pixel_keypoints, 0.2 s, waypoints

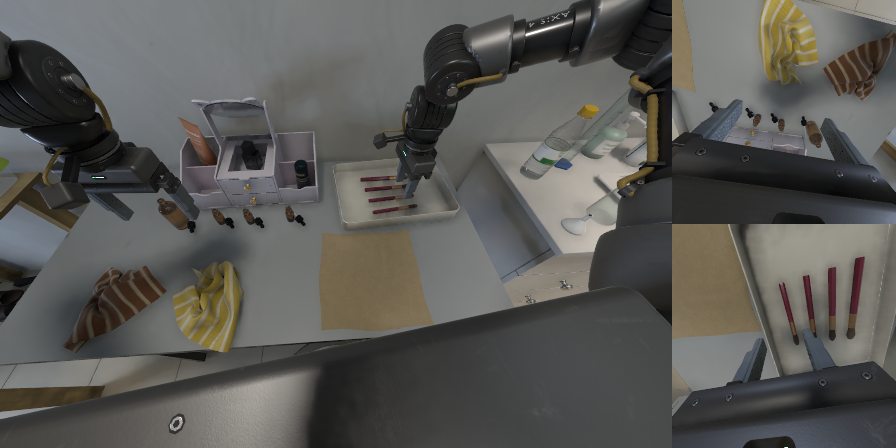R 180 -101 594, 0 57 82, -15 -81 56, 52. L -316 -21 399, -1 57 82, -100 1 -1, 110. Base. Head -11 55. Camera 558, 0 -57 -82

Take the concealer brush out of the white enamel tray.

R576398556567463553560438542 L265400499 B500500501
